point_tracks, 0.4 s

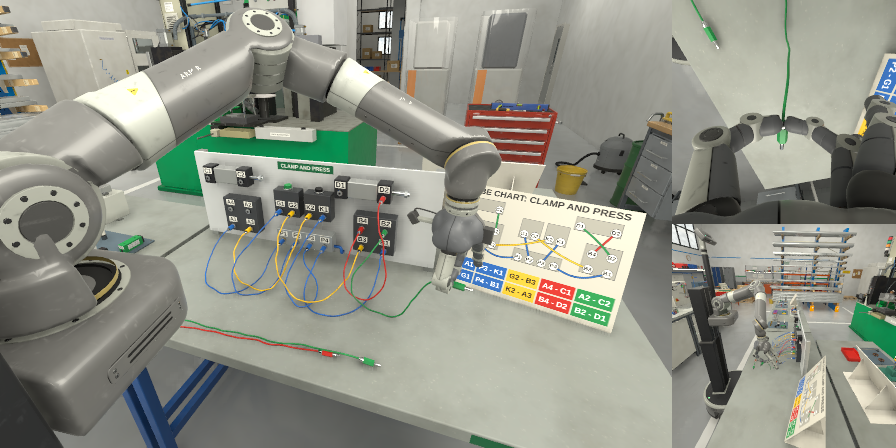R 244 126 710, 4 88 48, 59 -41 70, 2, tips 0 -14 158, 30 109 169, 0 11 160, -30 109 169. Base. Camera 1392, -2 -89 -45
0: (455.8, 233.6, 0.652)
1: (446.5, 284.2, 0.702)
2: (450.0, 278.9, 0.717)
3: (0.000, -0.014, 0.158)
4: (0.030, 0.109, 0.169)
5: (0.000, 0.011, 0.160)
6: (-0.030, 0.109, 0.169)
base: (0.000, 0.000, 0.000)

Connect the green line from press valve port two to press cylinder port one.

0: (426.9, 199.8, 0.647)
1: (420.8, 253.8, 0.695)
2: (419.6, 248.7, 0.712)
3: (0.000, -0.005, 0.153)
4: (0.030, 0.105, 0.170)
5: (0.000, -0.004, 0.151)
6: (-0.030, 0.106, 0.171)
